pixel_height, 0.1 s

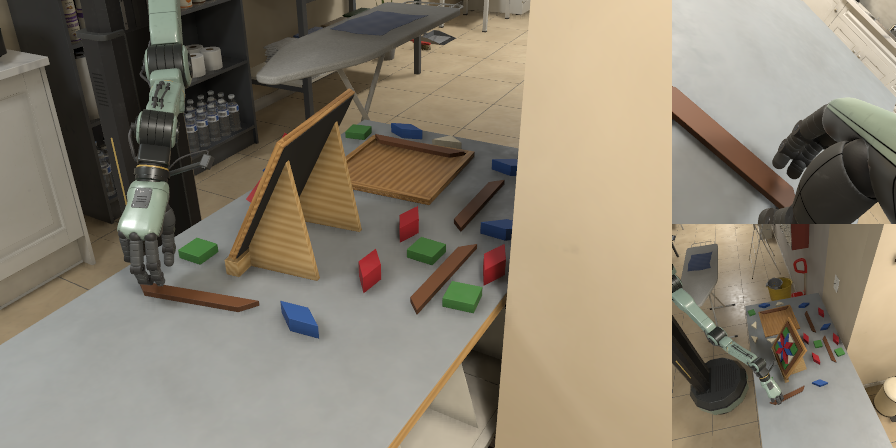R -371 707 1120, 0 100 1, -22 1 -98, 44, tips 20 25 149, 31 88 150, 8 88 150, -14 49 80. Base. Camera 755, -3 49 87, 100 5 0

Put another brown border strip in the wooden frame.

R158275041498511500501t500500500i500500500m500500500r500500500
